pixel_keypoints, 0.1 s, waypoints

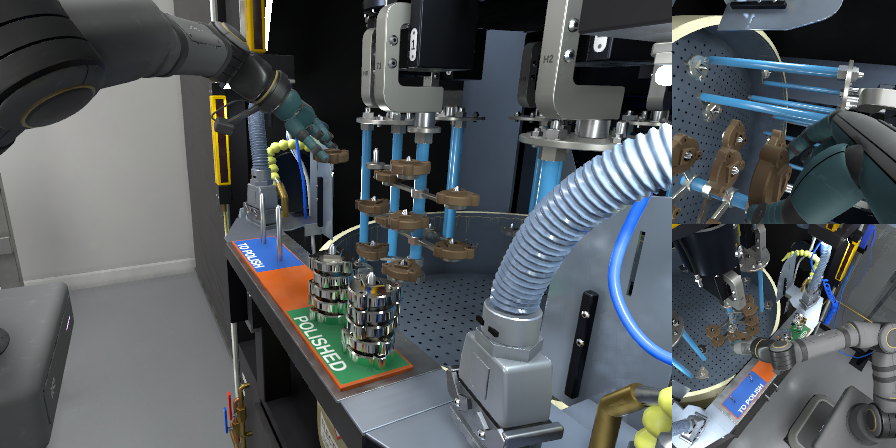R -10 -113 695, 66 75 -1, 31 -26 91, 31, tips 13 11 104, 12 70 105, 5 38 53. Base. Camera 1163, 1 -96 -29

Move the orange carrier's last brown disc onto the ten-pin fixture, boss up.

R457285536503366549508364527t500520496i501482497m500500500 B500500500
